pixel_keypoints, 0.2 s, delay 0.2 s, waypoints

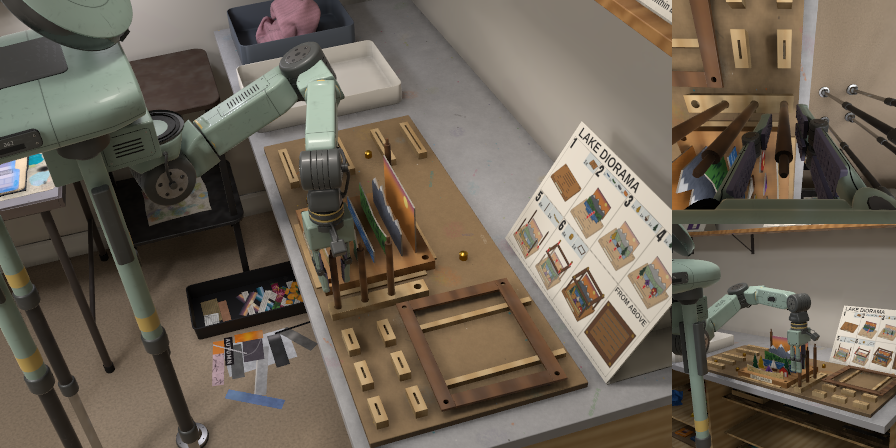R -3 97 1480, 9 77 63, -96 23 -15, 30. Base. Camera 1126, -9 -77 -63

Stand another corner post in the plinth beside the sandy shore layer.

R491502500502573499493576502 B500500500
